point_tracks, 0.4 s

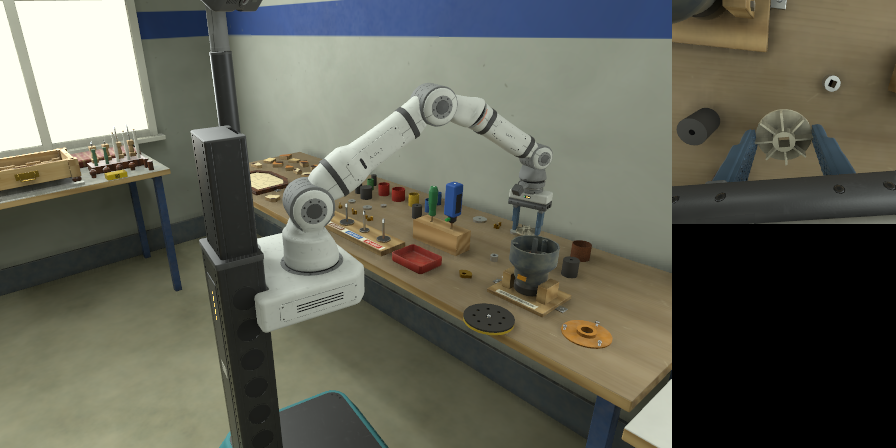R 573 13 1472, 3 92 39, -75 -23 62, 57. Base. Camera 1484, -4 -92 -39
0: (530.3, 189.4, 1.426)
1: (538.2, 230.3, 1.448)
2: (513.0, 224.2, 1.496)
base: (0.000, 0.000, 0.000)

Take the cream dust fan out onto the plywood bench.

0: (525.6, 215.4, 1.485)
1: (532.2, 253.5, 1.513)
2: (510.7, 248.3, 1.552)
